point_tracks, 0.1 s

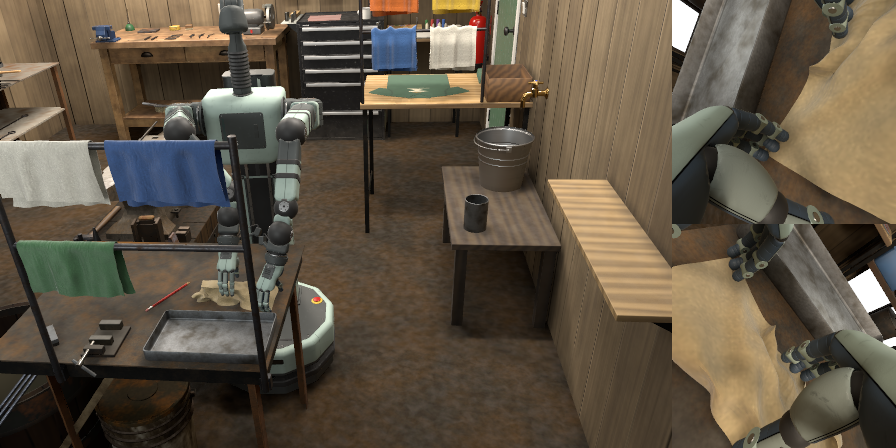R -305 178 1742, 4 85 52, -8 52 -85, 77, tips 13 -5 105, 18 85 105, 3 85 105, -10 85 102. L -186 215 1687, 18 76 63, 54 -61 58, 70, tips 12 2 105, 18 -81 106, 3 -81 105, -11 -81 103. Base. Camera 1724, -4 -88 -47
0: (227.2, 249.2, 1.679)
1: (236.4, 272.7, 1.783)
2: (229.1, 292.6, 1.701)
3: (0.013, -0.005, 0.105)
4: (0.018, 0.085, 0.105)
5: (0.003, 0.085, 0.105)
6: (-0.010, 0.085, 0.102)
10: (260.0, 267.8, 1.612)
11: (280.0, 286.7, 1.713)
12: (261.3, 307.9, 1.661)
13: (0.012, 0.002, 0.105)
14: (0.018, -0.081, 0.106)
15: (0.003, -0.081, 0.105)
16: (-0.011, -0.081, 0.103)
base: (0.000, 0.000, 0.000)

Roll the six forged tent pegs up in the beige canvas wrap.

0: (228.4, 249.9, 1.688)
1: (237.5, 275.9, 1.785)
2: (229.4, 293.1, 1.705)
3: (0.013, 0.002, 0.106)
4: (0.018, 0.083, 0.106)
5: (0.003, 0.084, 0.105)
10: (260.3, 268.7, 1.614)
11: (280.4, 287.1, 1.716)
12: (261.6, 308.8, 1.663)
15: (0.003, -0.083, 0.106)
